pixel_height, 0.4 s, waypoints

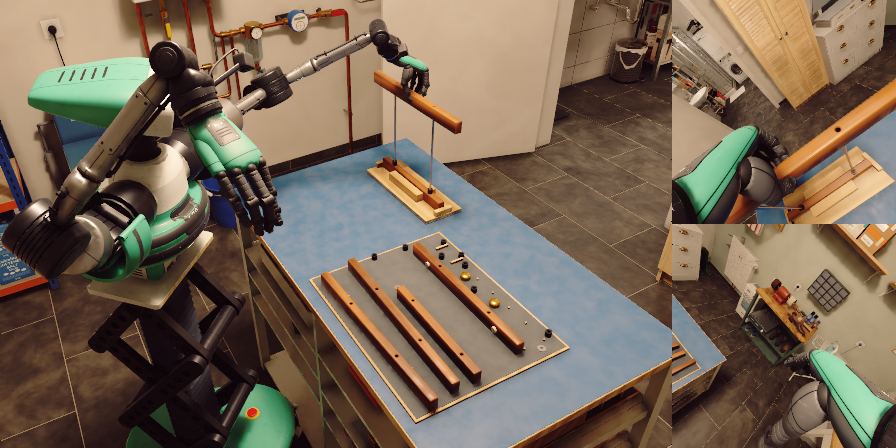R -151 502 754, 0 100 0, 70 0 -72, 96, tips 15 -12 123, 21 106 124, 4 106 125, -13 107 122, -28 104 102. L 194 765 1681, 1 100 -8, -92 -2 -40, 17, tips 15 -30 124, 21 -63 125, 4 -62 125, -13 -62 121, -28 -60 109. Base. Camera 1096, -3 58 81, 100 5 0

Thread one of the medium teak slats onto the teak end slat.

R247204594 L413139189500500500486t498484495i500509497m500504498r500502500l501501499 B500500500
